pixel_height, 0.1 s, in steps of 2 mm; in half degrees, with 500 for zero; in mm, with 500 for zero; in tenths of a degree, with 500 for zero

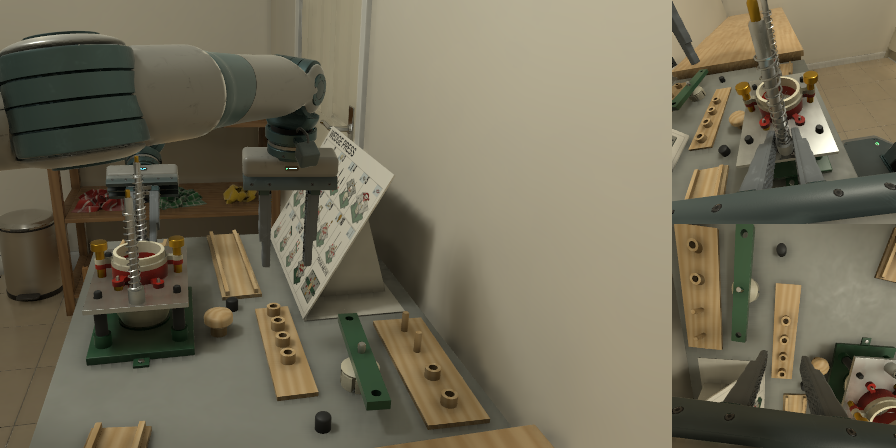R -60 355 809, -3 99 12, -99 -1 -17, 50. L -330 410 975, 20 56 -81, -97 1 -24, 24. Base. Camera 1326, 1 35 94, 100 -4 0

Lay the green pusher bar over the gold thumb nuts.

R322286469492501497500 L142242457500500500490 B500500500
